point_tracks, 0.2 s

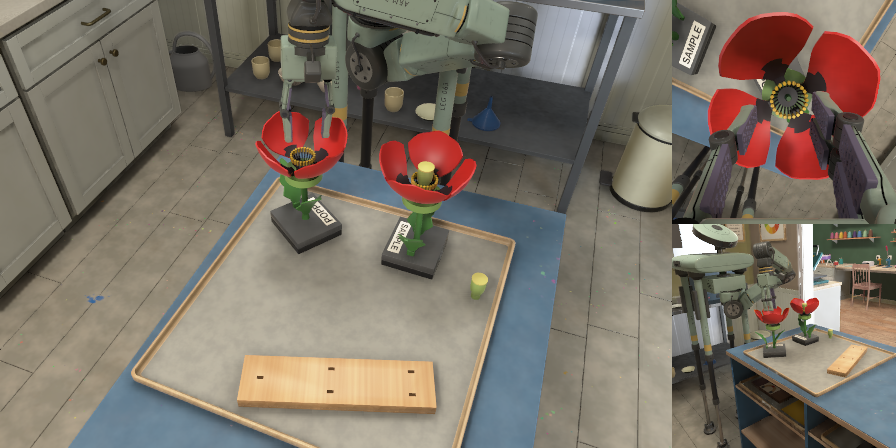R -49 -164 1000, -5 81 59, -99 3 -12, 50. Base. Camera 816, 0 -72 -70
0: (307.3, 56.6, 0.930)
1: (326.5, 125.5, 1.005)
2: (285.1, 126.0, 0.996)
base: (0.000, 0.000, 0.000)

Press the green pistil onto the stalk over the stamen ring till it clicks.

0: (327.3, 35.9, 0.942)
1: (338.3, 110.6, 1.000)
2: (302.9, 108.1, 0.993)
